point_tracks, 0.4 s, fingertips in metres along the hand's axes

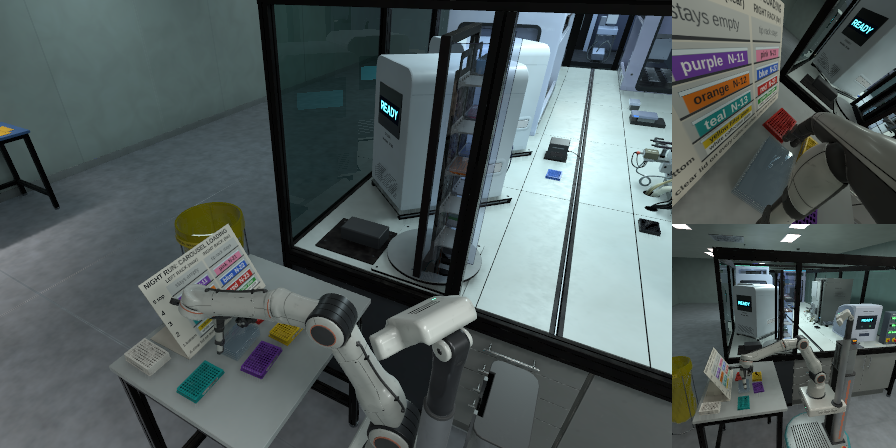R -339 361 1345, 3 85 53, 42 -49 76, 136, tips 21 -14 176, 34 147 178, 9 147 178, -14 57 94, -30 56 85. Base. Camera 1094, -1 -85 -53
0: (228.4, 303.9, 1.280)
1: (219.5, 347.1, 1.285)
2: (247.9, 314.6, 1.404)
3 thumb: (0.021, -0.014, 0.176)
4 index: (0.034, 0.147, 0.178)
5 middle: (0.009, 0.147, 0.178)
6 ring: (-0.014, 0.057, 0.094)
7 little: (-0.030, 0.056, 0.085)
base: (0.000, 0.000, 0.000)

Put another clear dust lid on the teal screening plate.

0: (229.5, 300.7, 1.294)
1: (220.3, 343.1, 1.300)
2: (249.4, 311.5, 1.417)
4 index: (0.034, 0.146, 0.178)
5 middle: (0.009, 0.147, 0.177)
6 ring: (-0.014, 0.058, 0.093)
7 little: (-0.030, 0.056, 0.084)
